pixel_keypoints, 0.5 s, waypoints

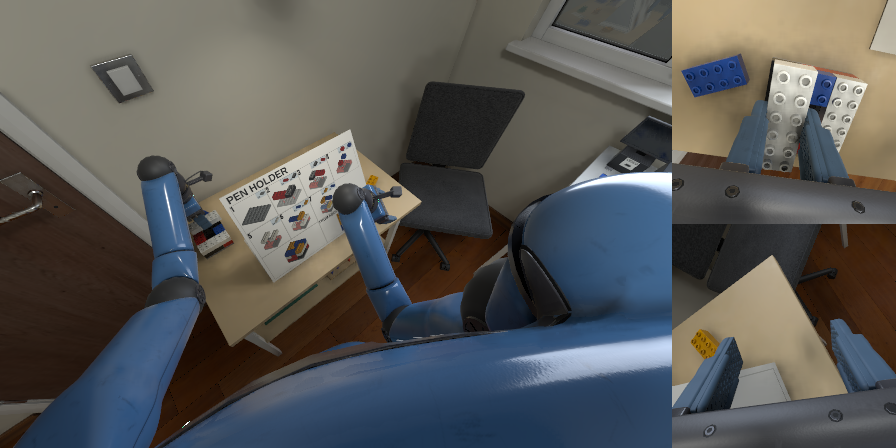R 154 -54 788, 56 2 83, 35 90 -26, 80. L -417 -10 796, 4 51 86, 63 65 -42, 30. Base. Camera 748, 0 -54 -84

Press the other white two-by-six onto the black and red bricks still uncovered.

R531468501 L345462506368498513365493497 B500500500
